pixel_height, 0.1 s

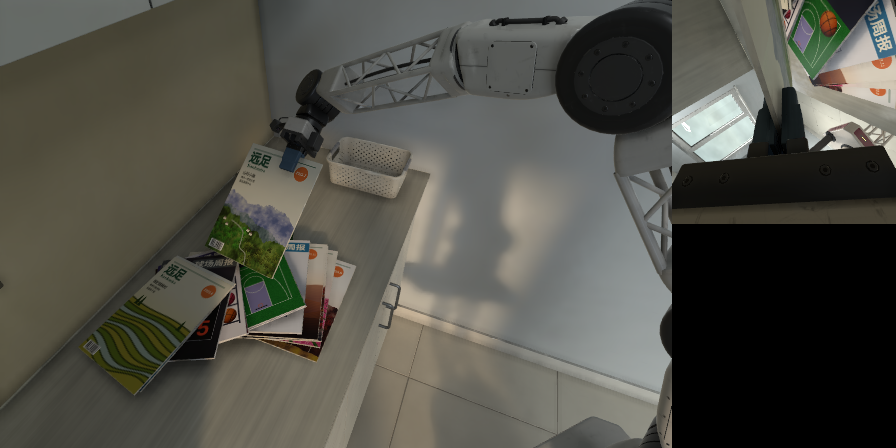R -104 529 740, -39 59 -71, 35 81 48, 2. Camera 781, 1 69 72, 100 -1 0

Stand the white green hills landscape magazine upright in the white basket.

R300146281512498495498
